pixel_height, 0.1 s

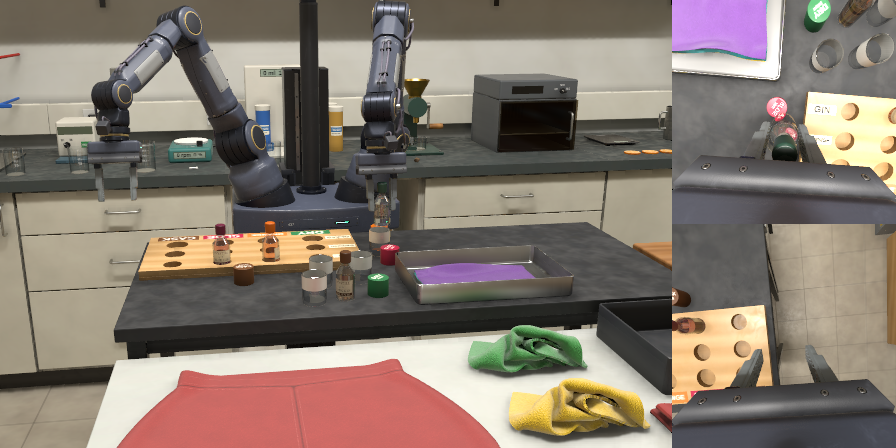R -492 379 1546, 4 97 -24, -99 0 -13, 59. L 104 417 1589, 3 98 -17, -99 1 -13, 38. Base. Camera 550, 0 28 96, 100 1 0

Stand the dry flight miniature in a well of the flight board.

R116195171 L361208129500500500496 B500500500
